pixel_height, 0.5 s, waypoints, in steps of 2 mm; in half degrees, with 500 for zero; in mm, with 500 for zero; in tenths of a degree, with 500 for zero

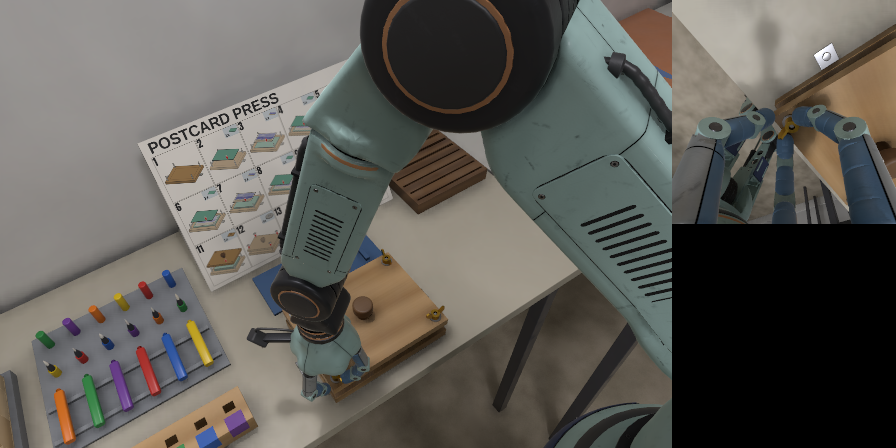R -64 707 326, 0 100 0, 54 0 84, 22, tips 0 -19 147, 17 8 147, -17 11 147. Base. Camera 1559, -6 75 66, 100 8 0

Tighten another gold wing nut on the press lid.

R331375426500513500498t500500500i497506499m502492498 B500500500
